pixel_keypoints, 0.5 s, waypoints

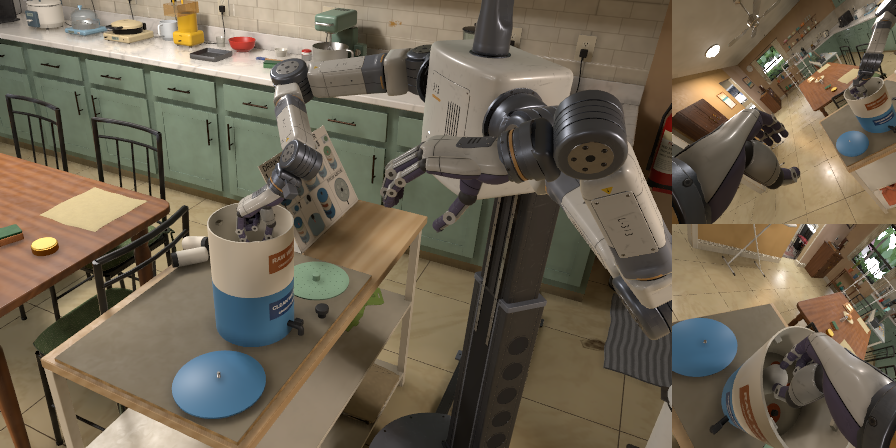R -183 40 1334, -2 87 48, -100 -1 -3, 13, tips 13 27 124, 16 66 125, 7 44 69, -10 41 62, -21 39 56. L 107 -22 746, -40 70 59, 81 57 -13, 50, tips 15 -14 125, 21 -79 125, 4 -79 125, -13 -80 121, -27 -82 110. Base. Camera 1776, 3 -87 -49

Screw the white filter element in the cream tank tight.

R418457502422531496418524508t502508498i501493498m500500498r499501497l500501499 L631363500602495501560452500t500500500i500500500m500500500r500500500l500500500 B500500500
